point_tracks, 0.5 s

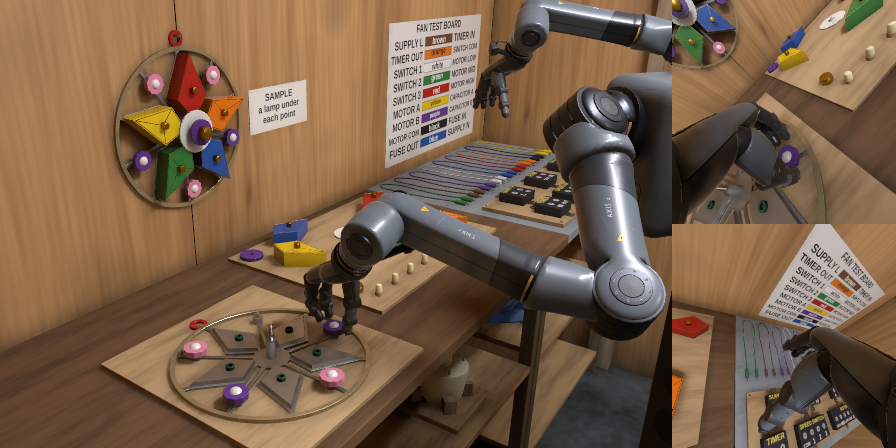R 383 -285 1572, 0 93 36, -30 -34 89, 96, tips 17 -13 122, 29 106 123, 6 107 125, -18 107 121. L -2 161 1090, -1 93 37, 62 29 -73, 43, tips 17 -16 123, 26 -75 125, 6 -76 124, -13 -40 64. Base. Camera 586, 0 -93 -36
0: (495.8, 56.5, 1.528)
1: (504.0, 111.2, 1.520)
2: (479.4, 102.5, 1.623)
3: (0.017, -0.013, 0.122)
4: (0.029, 0.106, 0.123)
5: (0.006, 0.107, 0.125)
6: (-0.018, 0.107, 0.121)
10: (334.4, 253.1, 1.046)
11: (345.7, 325.1, 1.067)
12: (322.6, 310.2, 1.113)
13: (0.017, -0.016, 0.123)
14: (0.026, -0.075, 0.125)
15: (0.006, -0.076, 0.124)
16: (-0.013, -0.040, 0.064)
base: (0.000, 0.000, 0.000)

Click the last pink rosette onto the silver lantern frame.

0: (495.7, 56.5, 1.529)
1: (504.0, 111.3, 1.520)
2: (479.3, 102.6, 1.623)
10: (341.3, 203.8, 1.085)
11: (350.0, 275.3, 1.102)
12: (331.1, 260.9, 1.156)
13: (0.017, -0.015, 0.123)
14: (0.026, -0.078, 0.124)
15: (0.006, -0.079, 0.124)
16: (-0.013, -0.040, 0.067)
